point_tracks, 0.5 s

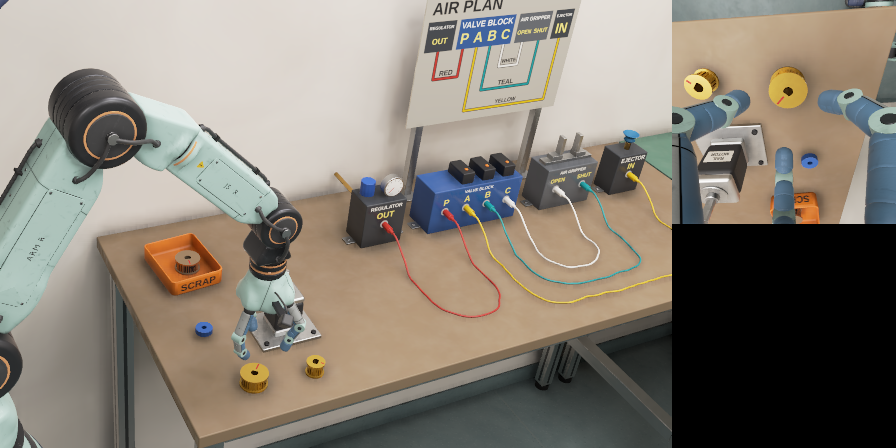R -126 195 1593, -11 82 56, -99 -15 2, 65, tips 0 -40 147, 35 20 147, -35 20 147. Base. Camera 2031, 11 -83 -55
0: (265.1, 283.2, 1.525)
1: (285.0, 342.7, 1.592)
2: (235.3, 334.9, 1.594)
3: (0.000, -0.040, 0.147)
4: (0.035, 0.020, 0.147)
5: (-0.035, 0.020, 0.147)
base: (0.000, 0.000, 0.000)

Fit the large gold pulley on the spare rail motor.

0: (262.9, 302.2, 1.547)
1: (283.3, 357.5, 1.619)
2: (233.2, 355.5, 1.610)
3: (0.000, -0.041, 0.147)
5: (-0.036, 0.021, 0.147)
